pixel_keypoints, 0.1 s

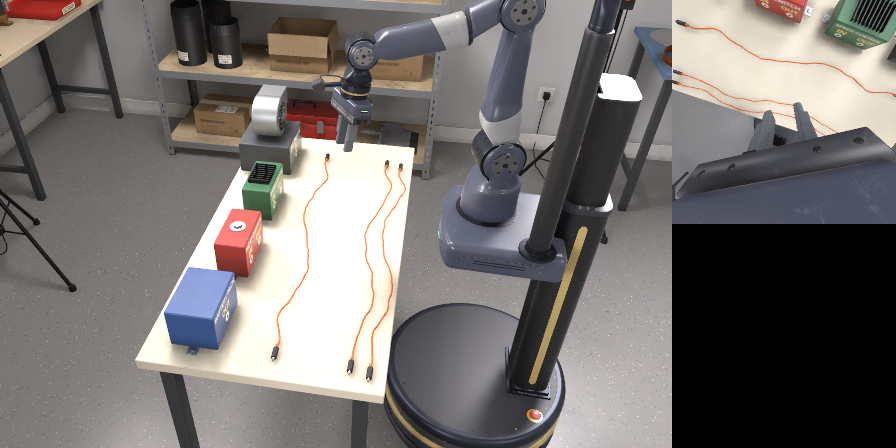R 20 -193 1412, -16 82 55, -45 -56 70, 30. Camera 1824, 1 -79 -62

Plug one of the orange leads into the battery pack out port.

R508334487504413485493398484
